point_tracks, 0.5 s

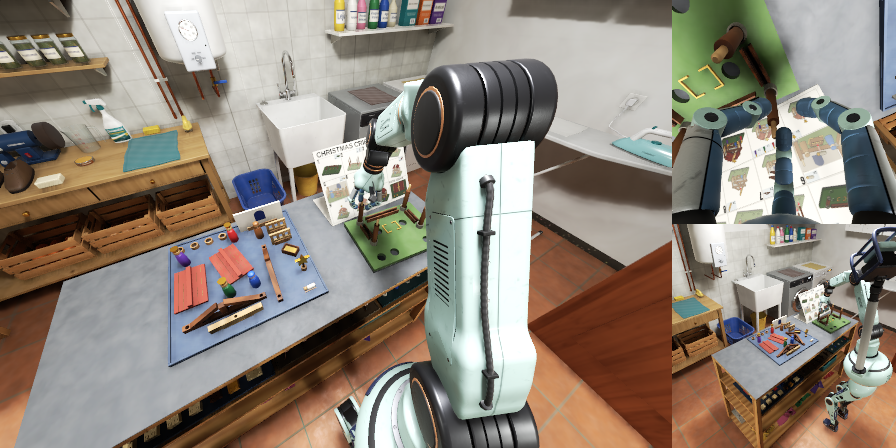R 87 -70 763, -12 61 78, -86 -46 22, 29, tips 0 -23 147, 19 11 147, -19 11 147. Base. Camera 684, 0 -69 -73
0: (369.1, 175.1, 0.669)
1: (366.9, 205.6, 0.757)
2: (354.2, 199.3, 0.768)
3: (0.000, -0.023, 0.147)
4: (0.019, 0.011, 0.147)
5: (-0.019, 0.011, 0.147)
base: (0.000, 0.000, 0.000)

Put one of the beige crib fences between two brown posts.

0: (321.8, 183.5, 0.685)
1: (325.8, 214.3, 0.766)
2: (316.3, 206.7, 0.786)
5: (-0.020, 0.011, 0.147)
